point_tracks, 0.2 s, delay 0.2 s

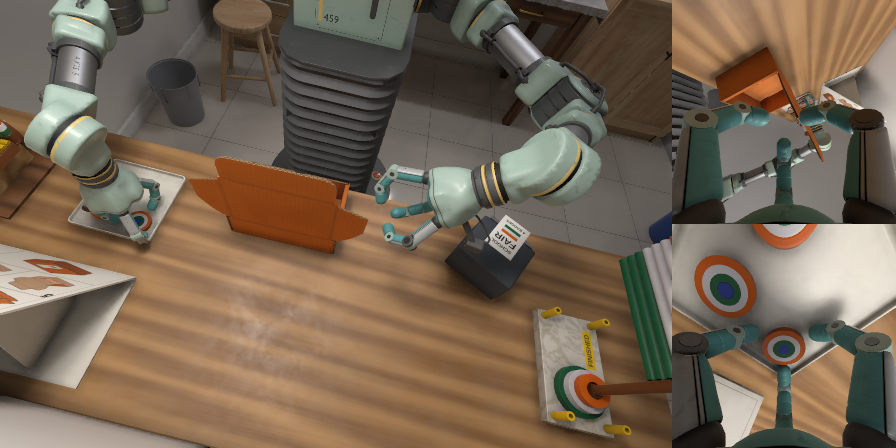R -403 -7 670, -11 49 86, 99 5 10, 61, tips 0 -39 140, 33 20 140, -33 19 140. L 80 -15 543, -79 22 58, -12 86 -49, 38, tips 0 27 132, 23 -13 133, -24 -13 133. Base. Camera 633, 11 -48 -87
0: (107.6, 184.5, 0.566)
1: (115.2, 218.5, 0.666)
2: (157.2, 220.4, 0.674)
3: (0.000, -0.039, 0.140)
4: (0.033, 0.020, 0.140)
5: (-0.033, 0.019, 0.140)
10: (456.6, 193.5, 0.474)
11: (382.9, 228.9, 0.529)
12: (384.5, 199.1, 0.557)
13: (0.000, 0.027, 0.132)
14: (0.023, -0.013, 0.133)
15: (-0.024, -0.013, 0.133)
base: (0.000, 0.000, 0.000)

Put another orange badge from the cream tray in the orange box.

0: (109.4, 186.7, 0.571)
1: (120.2, 219.9, 0.672)
2: (155.1, 221.5, 0.679)
3: (0.000, -0.032, 0.135)
4: (0.024, 0.014, 0.133)
5: (-0.025, 0.014, 0.133)
10: (456.0, 194.2, 0.474)
11: (382.5, 229.6, 0.529)
12: (384.1, 199.7, 0.557)
13: (0.000, 0.028, 0.133)
15: (-0.024, -0.013, 0.132)
